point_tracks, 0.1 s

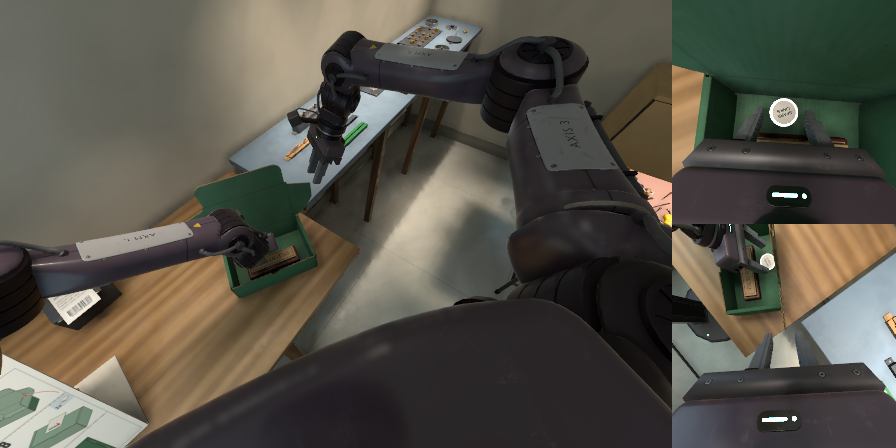R -56 -132 668, -32 64 70, -39 -76 52, 32. L -230 71 743, -22 8 97, 91 -34 23, 58. Base. Camera 696, 0 -56 -83
0: (327.1, 132.6, 0.585)
1: (317.1, 179.6, 0.655)
2: (310.4, 166.8, 0.682)
10: (252.8, 247.7, 0.626)
11: (269.6, 242.3, 0.752)
12: (243.6, 251.9, 0.733)
base: (0.000, 0.000, 0.000)

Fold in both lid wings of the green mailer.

0: (325.6, 132.2, 0.585)
1: (316.1, 179.5, 0.654)
2: (308.9, 166.9, 0.681)
10: (245.5, 237.4, 0.582)
11: (264.9, 233.6, 0.708)
12: (237.1, 243.4, 0.690)
